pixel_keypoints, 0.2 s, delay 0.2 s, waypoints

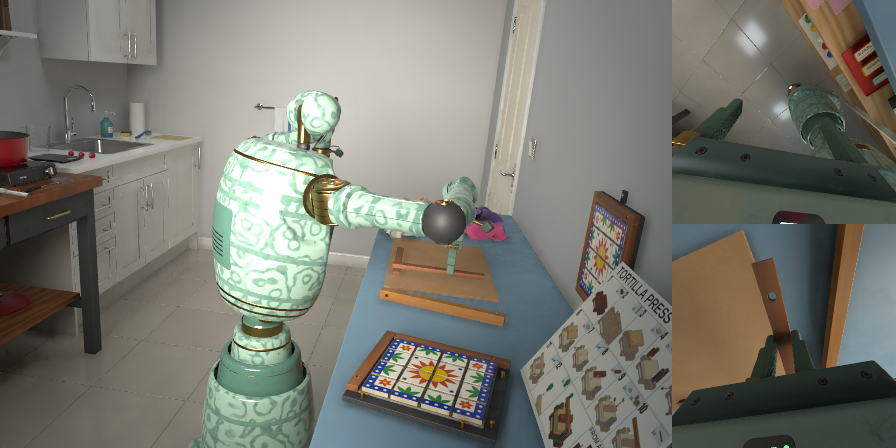R 312 121 1463, -6 96 26, -24 24 -94, 21. L -62 -126 1971, -7 96 26, 44 27 -86, 110. Base. Camera 569, 7 -96 -26

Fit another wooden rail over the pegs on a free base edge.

R617516432611581431610587436 L484399500490453500475442500 B500500500
